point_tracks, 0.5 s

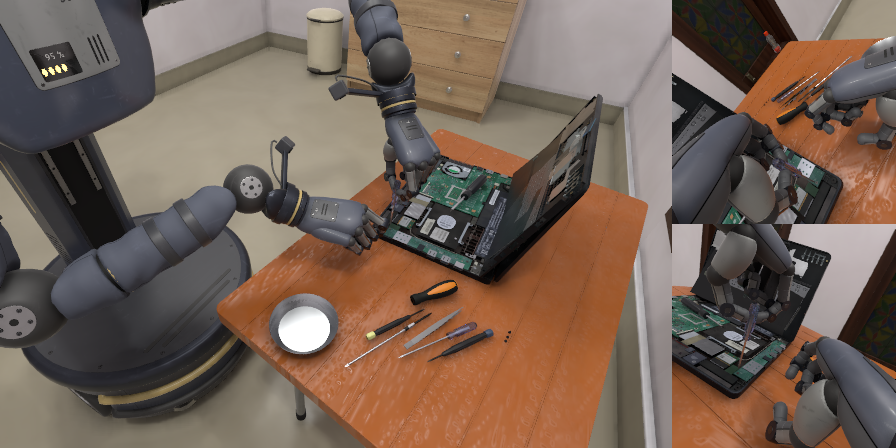R 49 23 656, 44 47 77, 88 -4 -47, 17, tips 17 25 106, 17 69 107, 6 44 74, -10 40 66, -21 40 59. L 112 -52 659, -4 76 65, -44 -60 67, 1, tips 17 -34 107, 19 -55 108, 6 -45 63, -10 -43 56, -22 -42 51. Camera 1003, 3 -74 -68
0: (333.0, 200.7, 0.564)
1: (353.3, 236.1, 0.665)
2: (372.3, 235.5, 0.647)
3: (0.017, 0.025, 0.106)
4: (0.017, 0.069, 0.107)
5: (0.006, 0.044, 0.074)
6: (-0.010, 0.040, 0.066)
7: (-0.021, 0.040, 0.059)
10: (408.8, 132.1, 0.582)
11: (394.3, 190.8, 0.666)
12: (400.7, 197.1, 0.652)
13: (0.017, -0.034, 0.107)
14: (0.019, -0.055, 0.108)
15: (0.006, -0.045, 0.063)
16: (-0.010, -0.043, 0.056)
17: (-0.022, -0.042, 0.051)

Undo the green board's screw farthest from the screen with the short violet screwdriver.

0: (332.9, 200.5, 0.563)
1: (353.2, 235.9, 0.664)
2: (372.4, 235.3, 0.647)
3: (0.017, 0.024, 0.107)
6: (-0.010, 0.040, 0.065)
10: (410.0, 132.9, 0.580)
11: (396.8, 191.4, 0.665)
12: (398.2, 198.0, 0.650)
13: (0.021, -0.056, 0.093)
14: (0.024, -0.034, 0.090)
16: (-0.010, -0.043, 0.055)
17: (-0.021, -0.042, 0.051)
